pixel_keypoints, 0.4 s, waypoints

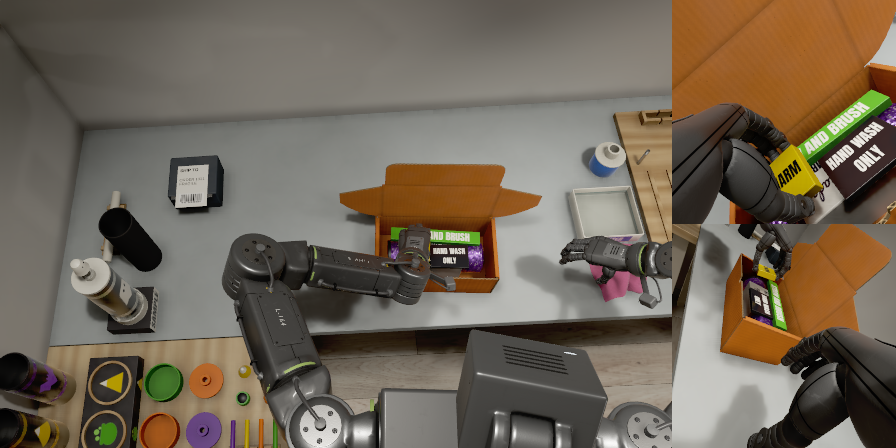R 506 95 1221, -10 40 91, -84 -53 13, 69, tips 12 -2 104, 18 81 105, 3 80 105, -10 81 102, -23 81 89. L 188 53 1287, 18 23 96, -12 97 -21, 40, tips 12 -8 105, 18 -62 105, 3 -61 105, -11 -61 102, -23 -57 92. Base. Camera 2113, -5 -42 -91

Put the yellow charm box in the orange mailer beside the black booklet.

R774536500t500500501i500501500m500500500r500500500l500500500 L582521526583553525585524523t500486499i500506499m501505499r500501500l500500500 B500500500
